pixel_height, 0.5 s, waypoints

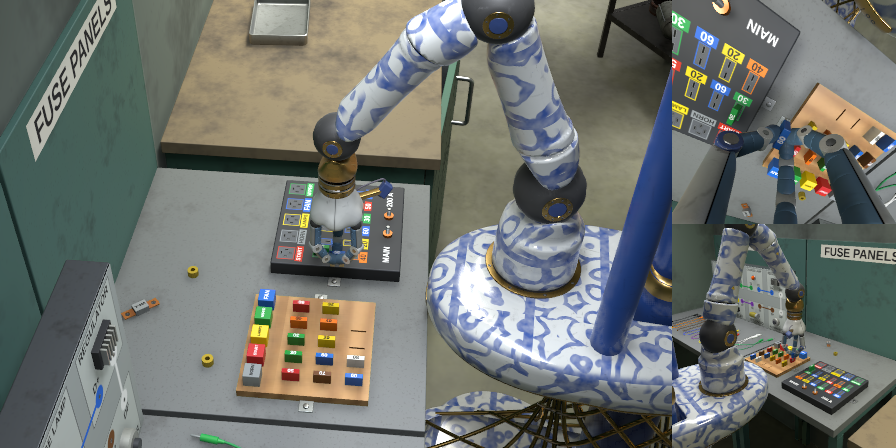R 13 1114 1138, 1 100 -2, -8 -2 -100, 2, tips 0 -12 145, 5 6 144, -4 6 145. Base. Camera 1212, 1 68 74, 100 -1 0

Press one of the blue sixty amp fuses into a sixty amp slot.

R323221085501500500543t500535473i465477460m536476457 B500500500
